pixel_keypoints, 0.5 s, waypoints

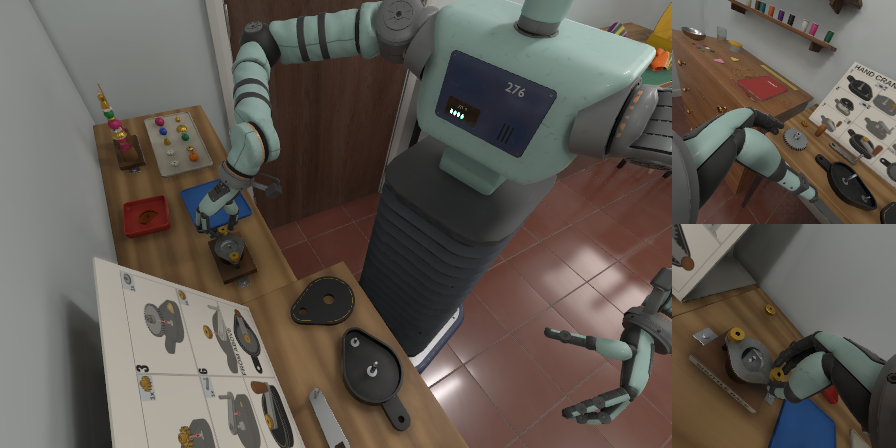R -234 11 684, -7 64 76, -86 34 -37, 20, tips 12 23 104, 20 55 105, 5 55 104. L 306 199 450, -92 15 37, 6 -86 50, 81, tips 13 10 103, 18 -89 104, 3 -89 105. Base. Camera 601, 8 -65 -76

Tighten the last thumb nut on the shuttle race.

R374443500389493511384519490t500498500i500503500m501503501 L837719500713661500734781500 B500500500
